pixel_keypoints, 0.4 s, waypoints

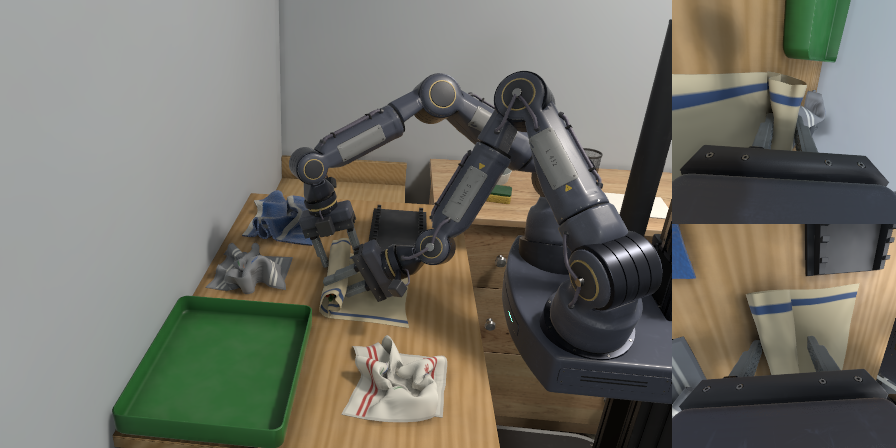R 11 73 1341, 31 87 39, 94 -22 -25, 66. L -4 128 1232, -87 38 32, -48 -81 -33, 27. Base. Camera 706, 2 -89 -46

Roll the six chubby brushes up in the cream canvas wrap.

R495476498484551499522548504 L550561500493581501502604499 B500500500
